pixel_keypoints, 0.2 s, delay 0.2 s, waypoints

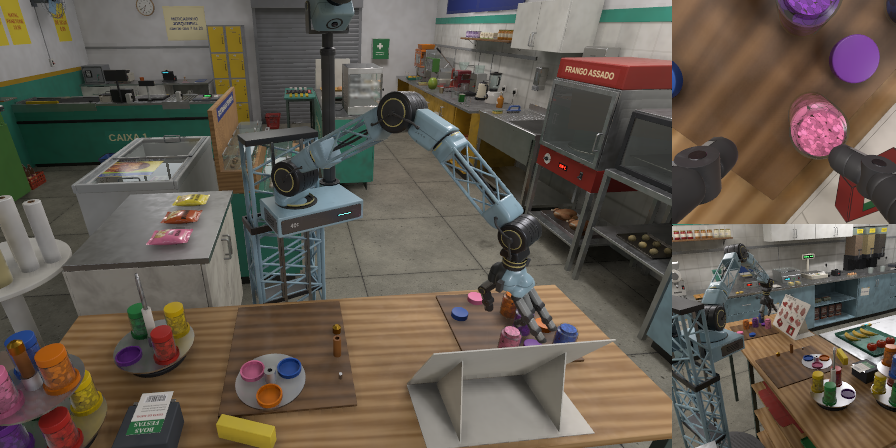R 492 261 1162, 7 86 51, 65 35 -67, 66, tips 0 -46 176, 30 123 158, 0 43 178, -30 123 159. Base. Camera 899, 0 -89 -45

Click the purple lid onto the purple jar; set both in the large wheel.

R707589496684625499715649492t500500500i500502499m500500500r500503498 B500500500
